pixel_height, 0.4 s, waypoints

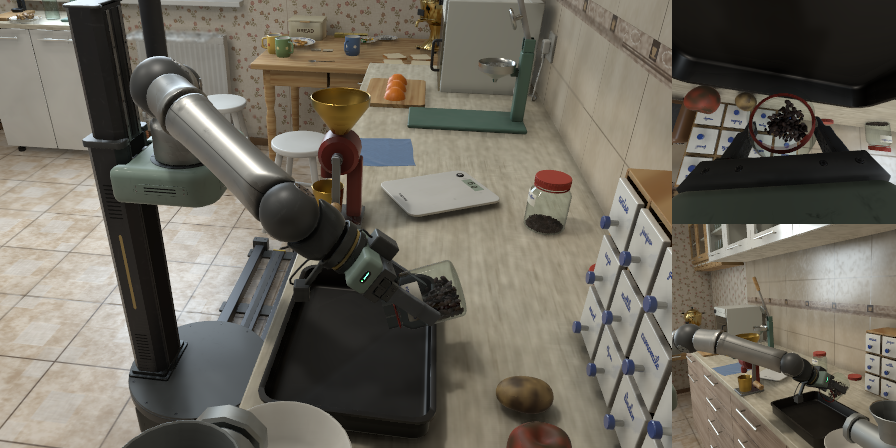R 123 480 639, 81 58 -6, -5 17 98, 79. Base. Camera 574, 0 49 87, 100 -1 0

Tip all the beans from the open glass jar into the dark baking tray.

R414294104510500473490 B500500500
